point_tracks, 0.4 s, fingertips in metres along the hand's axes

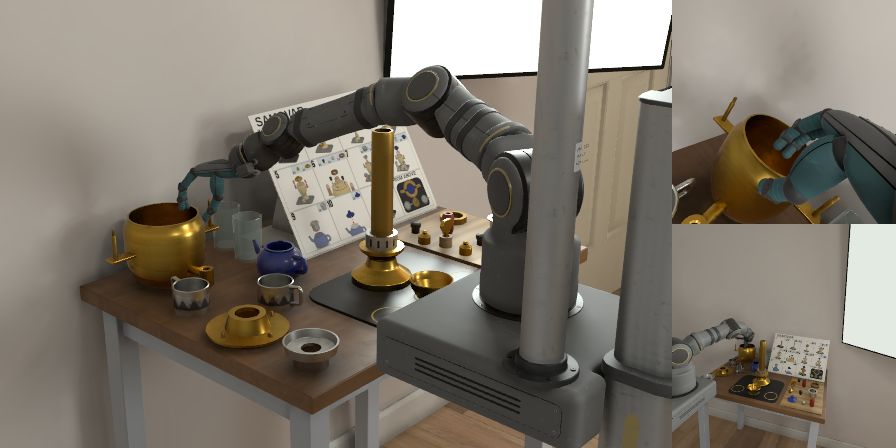R -250 -26 1744, -35 90 26, -85 -42 32, 34, tips 13 16 104, 20 63 105, 6 63 105. Base. Camera 730, -1 -94 -35
0: (216.4, 146.7, 1.713)
1: (207.0, 214.9, 1.735)
2: (182.6, 202.2, 1.753)
3 thumb: (0.013, 0.016, 0.104)
4 index: (0.020, 0.063, 0.105)
5 middle: (0.006, 0.063, 0.105)
base: (0.000, 0.000, 0.000)

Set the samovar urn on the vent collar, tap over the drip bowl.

0: (217.1, 162.3, 1.723)
1: (208.4, 230.0, 1.747)
2: (184.2, 217.3, 1.764)
5 middle: (0.005, 0.063, 0.105)
